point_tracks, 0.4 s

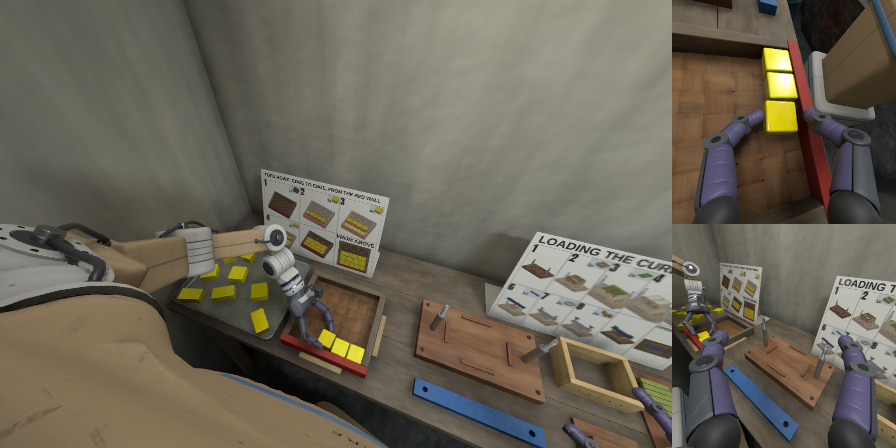R 419 291 374, -30 -57 76, 95 -21 22, 126, tips 0 -74 146, 0 74 147. L -31 301 664, 52 85 7, -46 35 -81, 45, tips 0 31 146, 0 -30 147. Base. Head 33 45. Camera 730, 0 -71 -71
0: (732.0, 536.5, 0.282)
1: (575.3, 433.8, 0.358)
2: (643.3, 397.0, 0.390)
3: (0.000, -0.074, 0.146)
4: (0.000, 0.074, 0.147)
10: (300.1, 297.6, 0.655)
11: (317.3, 343.6, 0.637)
12: (329.3, 326.3, 0.690)
13: (0.000, 0.031, 0.146)
14: (0.000, -0.030, 0.147)
base: (0.000, 0.000, 0.000)
head: (0.576, 0.784)

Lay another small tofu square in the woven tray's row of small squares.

0: (731.5, 535.9, 0.283)
1: (575.2, 433.4, 0.358)
2: (643.1, 396.7, 0.390)
10: (298.5, 300.2, 0.650)
11: (315.8, 346.6, 0.632)
12: (328.1, 329.0, 0.684)
